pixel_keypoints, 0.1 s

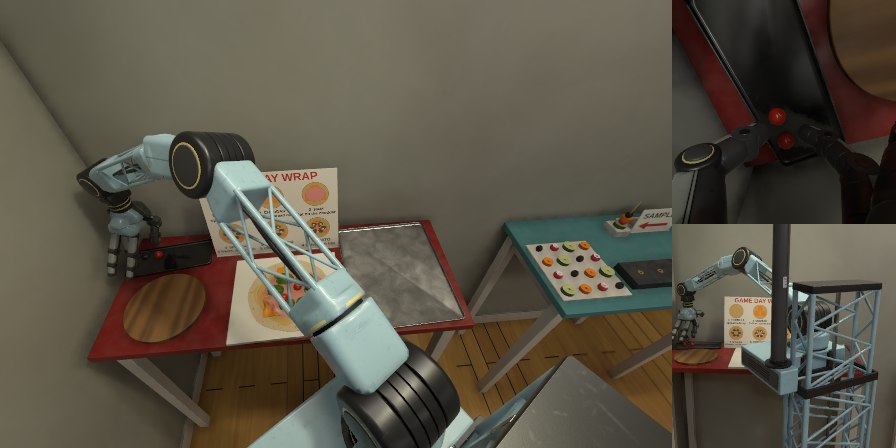R -611 72 1021, 1 69 72, -25 70 -67, 30, tips 0 -28 175, 30 122 159, 0 26 178, -30 125 157. Base. Camera 840, 0 -71 -71

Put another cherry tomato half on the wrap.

R297494503319526500311539506t500500500i500503497m500499500r500501500 B500500500
